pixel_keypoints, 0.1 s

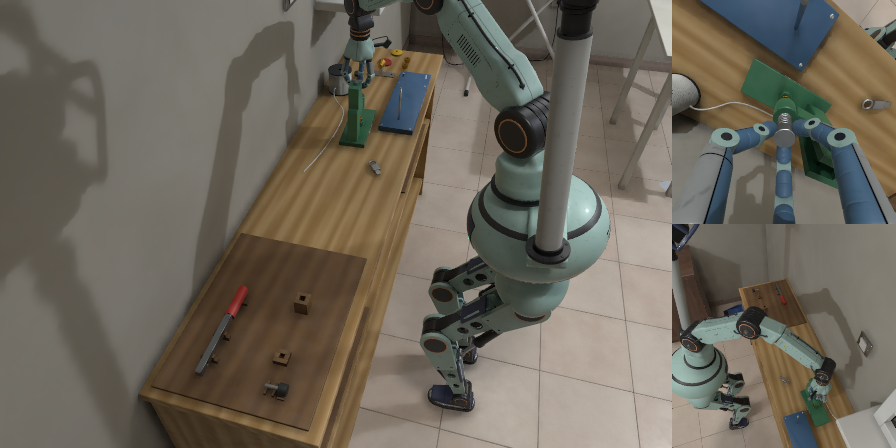R 72 -448 1669, 1 71 70, -24 69 -69, 20, tips 0 -18 147, 17 9 147, -15 9 146. Base. Camera 1018, -2 -72 -70

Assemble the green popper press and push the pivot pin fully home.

R522236501522285498520292504t500513494i484489490m514491492 B500500500
